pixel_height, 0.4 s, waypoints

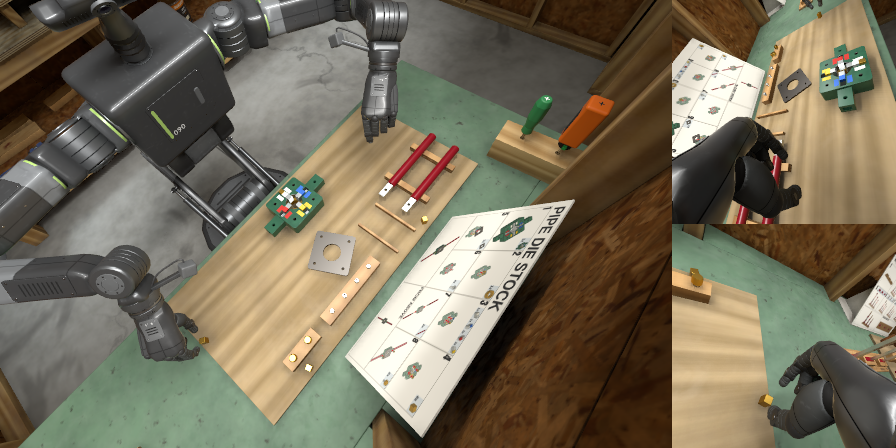R -373 676 46, 0 100 0, 28 0 -96, 15, tips 15 25 125, 15 68 126, 6 44 74, -10 41 66, -22 39 60. L 24 612 517, 0 100 0, 17 0 99, 21, tips 15 -22 124, 15 -73 126, 6 -43 74, -10 -40 66, -22 -39 59. Base. Camera 742, -9 91 40, 99 10 0

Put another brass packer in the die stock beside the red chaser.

R200340035501500499489t500506500i501488500m500500500l500500500 L371129130500500500499t500499500i499500500m500499500r500500500l500500500 B500500500
